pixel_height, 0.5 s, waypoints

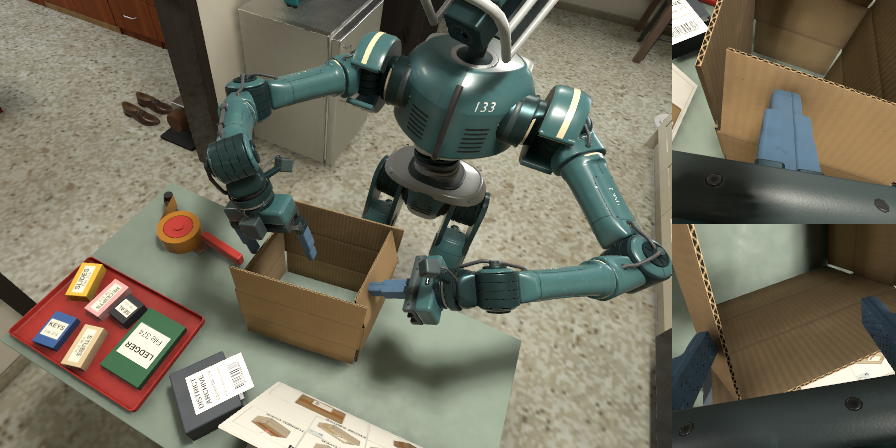R -66 602 411, 29 95 -11, 90 -31 -29, 110. L 110 635 352, -80 54 27, 32 0 95, 0. Base. Camera 893, 4 79 62, 100 -6 0

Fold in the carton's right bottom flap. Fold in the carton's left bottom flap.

R300262265500500499499 L358289231500500500501 B500500500
